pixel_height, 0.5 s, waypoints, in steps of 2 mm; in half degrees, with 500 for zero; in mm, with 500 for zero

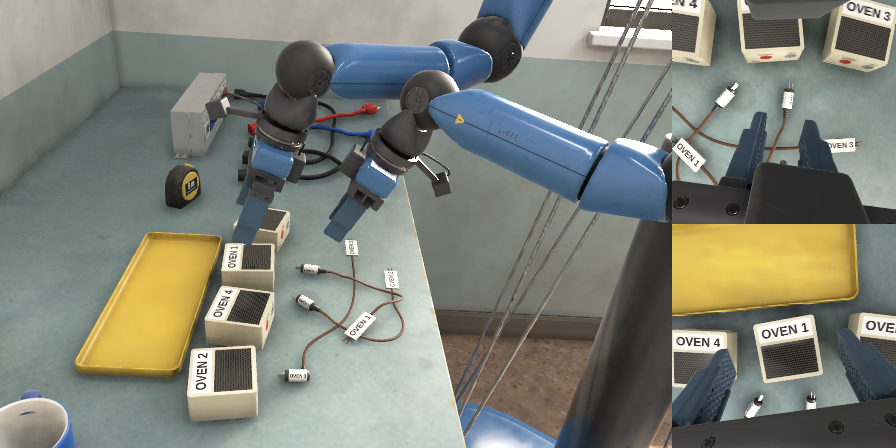R -103 408 716, -34 94 -4, -8 1 100, 94. L 30 418 725, -46 88 8, 17 0 99, 33. Camera 1368, 3 50 87, 100 -6 0

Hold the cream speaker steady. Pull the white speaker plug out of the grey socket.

R250202491501500500500 L345213484500500500500
